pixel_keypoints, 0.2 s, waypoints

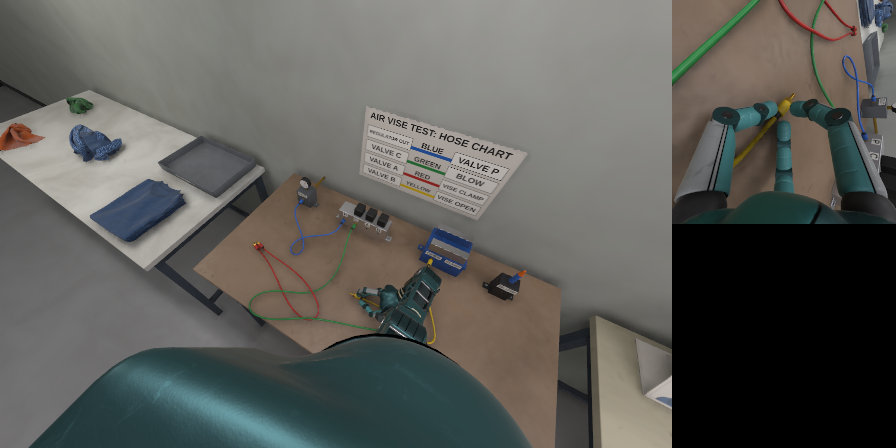R 95 260 856, -74 11 67, 7 -97 23, 19, tips 0 -18 152, 15 9 152, -16 9 152. Base. Camera 864, 0 -60 -80

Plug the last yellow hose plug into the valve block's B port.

R556614508525615509526603506t500503500i497498500m503498500 B500500500
